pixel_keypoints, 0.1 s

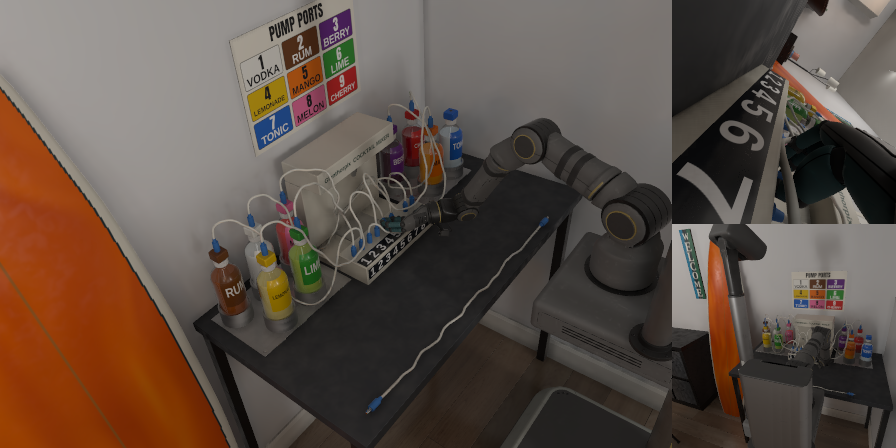R 137 -4 1583, -83 -5 55, -53 37 -76, 7, tips 9 29 104, 20 48 106, 5 49 106. Base. Camera 1072, -11 -78 -62

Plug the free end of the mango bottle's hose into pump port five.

R589503507552501506548504510t506520492i498488495m500488495 B500500500
